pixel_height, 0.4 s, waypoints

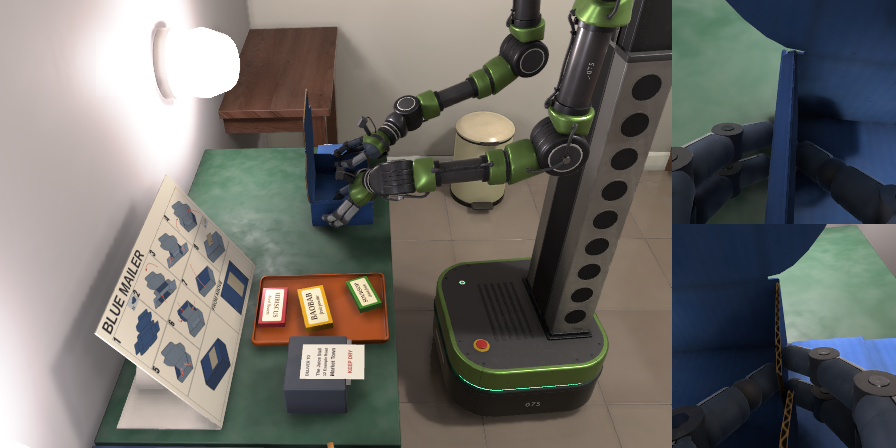R -37 915 1375, -90 43 -4, -4 2 100, 0, tips 0 -8 144, 12 6 147, -12 6 145. L -58 924 1152, -72 70 0, -1 -1 100, 10, tips 0 14 142, 12 -13 144, -12 -14 144. Base. Camera 953, -3 64 77, 100 5 0

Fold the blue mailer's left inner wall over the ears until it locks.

R337161036502500505501t500521489i500482491m500484493 L328216024499500504490t500484493i500513495m500512496 B500500500
